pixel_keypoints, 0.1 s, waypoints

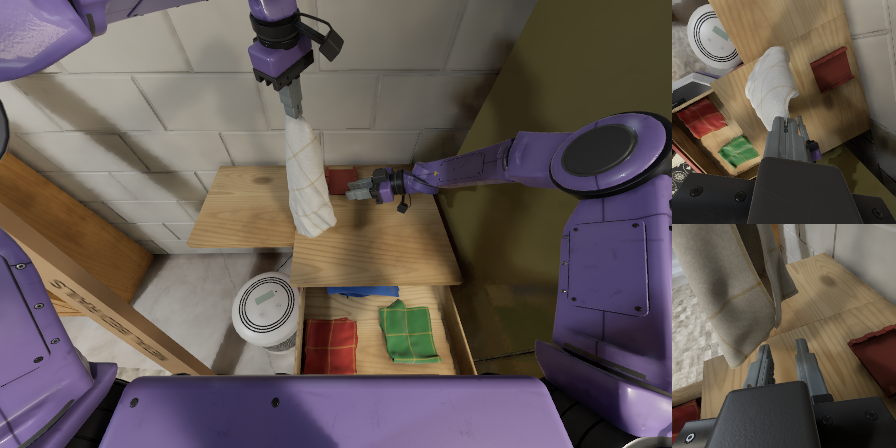R 47 -99 668, -89 9 45, 21 -80 57, 26. L -85 -230 447, 0 40 92, 57 -75 33, 2. Base. Head 0 54. Camera 1531, 0 -58 -81

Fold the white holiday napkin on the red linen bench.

R555439500513459500516442500 L443224498459323496454331501 B500500500 E500499
